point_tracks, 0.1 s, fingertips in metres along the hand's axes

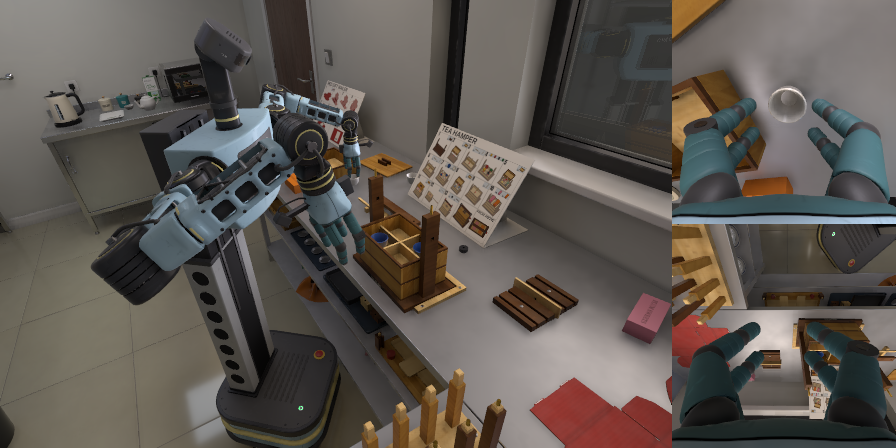R 12 36 696, 30 74 60, -46 -44 77, 47, tips 19 -32 131, 19 32 131, -19 32 131, -19 -32 131. L 69 -231 1608, 7 77 64, 15 63 -77, 57, tips 18 37 131, 19 -37 131, -19 -37 131, -19 36 131. Base. Camera 753, -9 -84 -54
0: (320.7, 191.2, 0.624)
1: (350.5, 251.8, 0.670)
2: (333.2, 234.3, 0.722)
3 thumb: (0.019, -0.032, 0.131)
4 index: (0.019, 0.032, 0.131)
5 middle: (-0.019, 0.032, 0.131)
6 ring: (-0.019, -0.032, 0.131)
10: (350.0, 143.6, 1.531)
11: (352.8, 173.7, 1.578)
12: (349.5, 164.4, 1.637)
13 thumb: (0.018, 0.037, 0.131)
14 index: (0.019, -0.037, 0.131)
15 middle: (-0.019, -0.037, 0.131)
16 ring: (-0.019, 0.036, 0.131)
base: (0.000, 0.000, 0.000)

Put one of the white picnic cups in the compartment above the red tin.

0: (320.9, 191.2, 0.624)
1: (350.7, 251.8, 0.670)
2: (333.3, 234.2, 0.722)
10: (351.1, 149.5, 1.544)
11: (353.7, 178.5, 1.595)
12: (350.8, 170.3, 1.647)
13 thumb: (0.018, 0.032, 0.131)
14 index: (0.019, -0.032, 0.132)
15 middle: (-0.019, -0.032, 0.132)
16 ring: (-0.019, 0.032, 0.132)
